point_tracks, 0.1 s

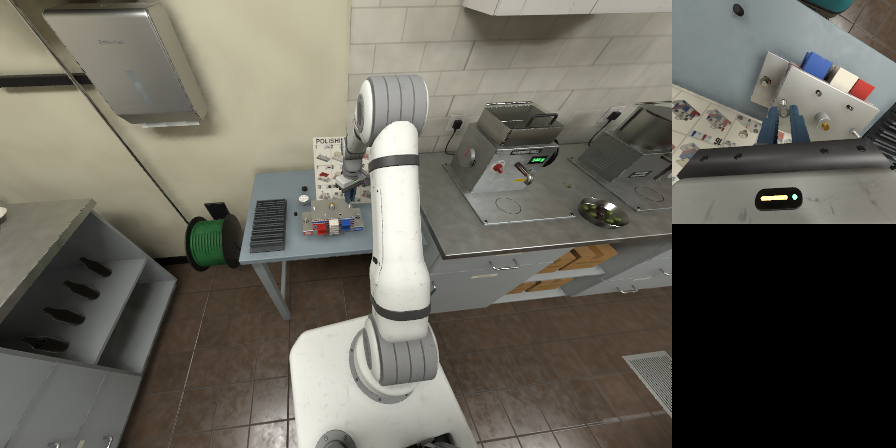R 55 -100 891, 0 64 77, -81 45 -38, 15. Base. Camera 1620, 0 -64 -77
0: (350.6, 173.3, 0.799)
1: (352.3, 196.0, 0.897)
2: (345.5, 199.6, 0.884)
base: (0.000, 0.000, 0.000)

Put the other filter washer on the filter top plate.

0: (350.4, 176.5, 0.810)
1: (350.7, 199.3, 0.906)
2: (346.7, 201.4, 0.898)
